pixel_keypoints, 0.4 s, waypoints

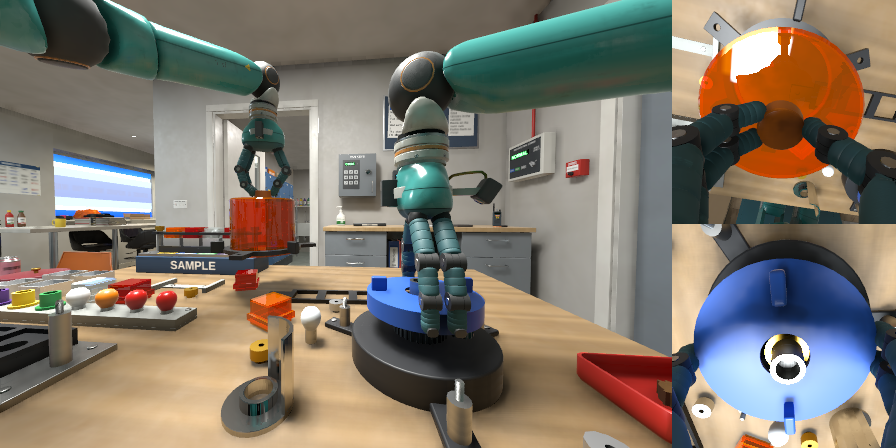R 102 80 267, 2 100 4, -9 4 -99, 121, tips 0 -69 146, 12 69 147, -12 69 147. L -158 -76 494, 0 100 3, 100 0 6, 25, tips 0 21 145, 12 -21 146, -12 -23 147. Base. Camera 164, 0 -100 -3

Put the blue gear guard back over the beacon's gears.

R582454495572582474603641531t500511503i500491502m500491502 L427365500435447498420446500t500481492i500515495m500516495 B499500500
